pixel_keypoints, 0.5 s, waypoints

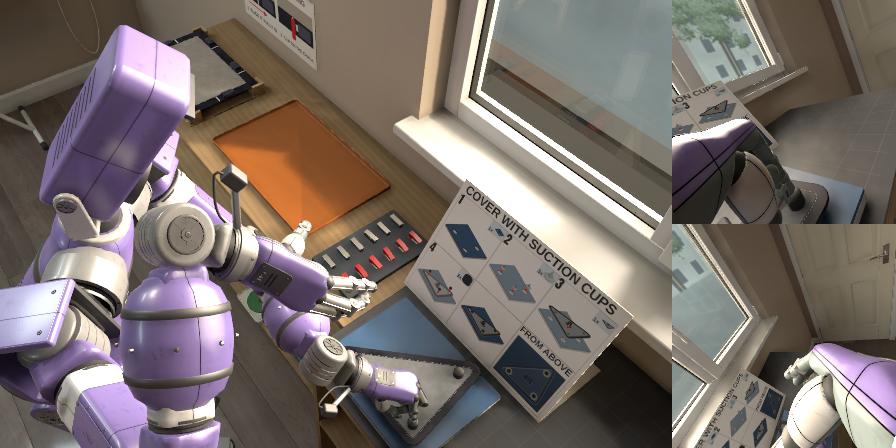R -1 45 777, 46 -15 87, 69 68 -25, 96, tips 15 -12 123, 21 106 124, 4 106 125, -13 107 122. L 146 371 1158, 37 72 58, -92 24 29, 0, tips 21 -44 80, 17 -47 124, 6 -43 74, -10 -40 66. Base. Camera 1195, -1 -64 -77

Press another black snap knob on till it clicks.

R448582500 L554739513568792512578790512t500500500i500499501m500500501r500500500 B500500500
